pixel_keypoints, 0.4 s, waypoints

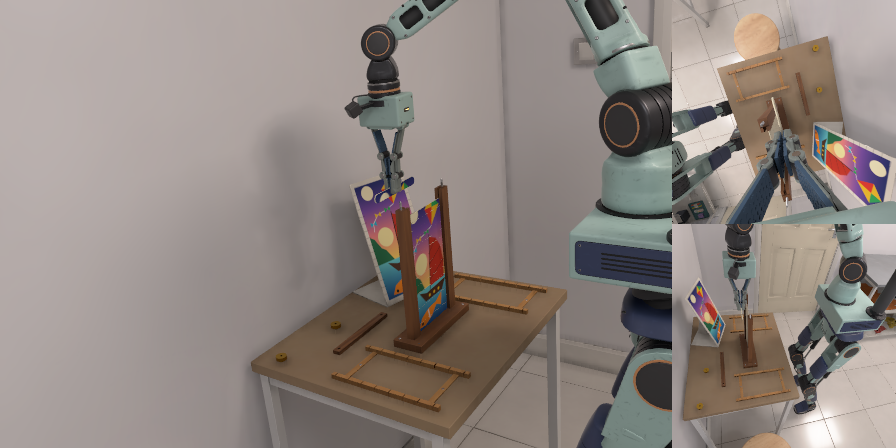R 116 -83 1302, 11 94 32, -79 -11 61, 1. Base. Camera 703, -12 -94 -32

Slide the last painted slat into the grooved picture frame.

R576343515584428516578428513
